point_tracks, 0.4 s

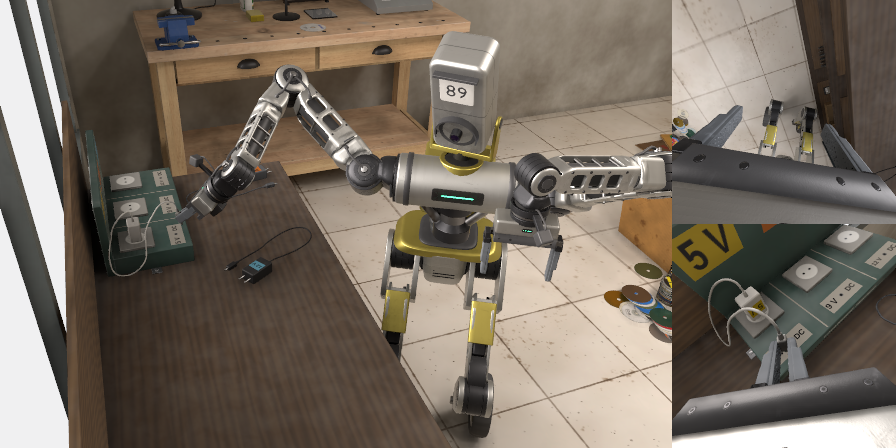R -376 -21 1577, -73 45 51, 23 -54 81, 11. L 345 88 1229, -2 83 56, -98 -12 14, 110. Base. Camera 1760, 2 -83 -56
0: (213.1, 191.1, 1.516)
1: (179.5, 217.9, 1.564)
2: (184.9, 211.1, 1.590)
10: (526.6, 216.4, 1.162)
11: (480.5, 264.5, 1.238)
12: (549.8, 273.0, 1.220)
base: (0.000, 0.000, 0.000)

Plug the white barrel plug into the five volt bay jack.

0: (213.2, 204.6, 1.536)
1: (175.7, 221.7, 1.585)
2: (179.5, 217.5, 1.601)
10: (526.6, 216.5, 1.162)
11: (480.6, 264.7, 1.238)
12: (549.8, 273.2, 1.220)
